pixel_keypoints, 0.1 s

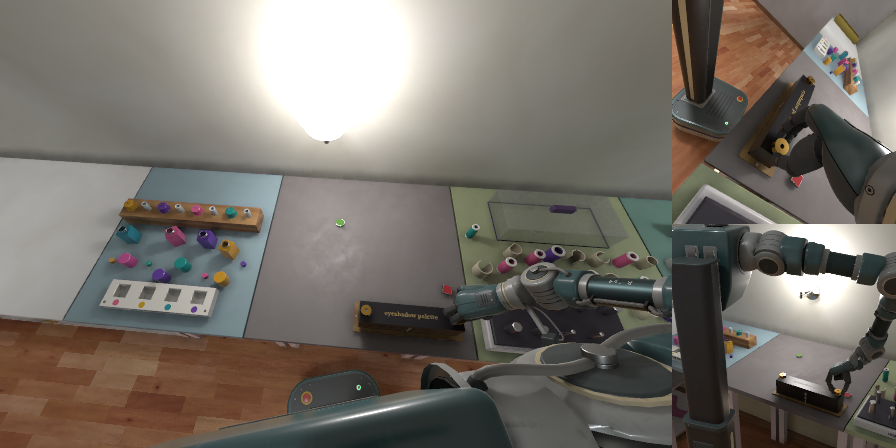R 323 243 710, 1 54 84, -100 1 1, 20, tips 15 29 124, 24 63 125, 6 64 125, -10 42 57, -22 41 51. Base. Camera 822, 0 -52 -85

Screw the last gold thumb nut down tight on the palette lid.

R642619499629641497617637501t500499500i500501500m500501500r501500500l500501500 B500500500
